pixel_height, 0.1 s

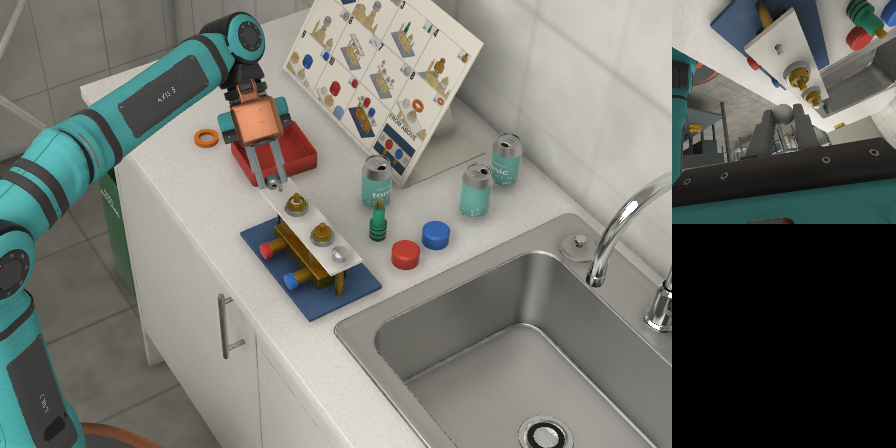R -84 1178 1284, 29 76 -59, 95 -17 25, 24. Camera 1335, 1 71 71, 100 -2 0

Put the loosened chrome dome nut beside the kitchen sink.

R279199160518504505489
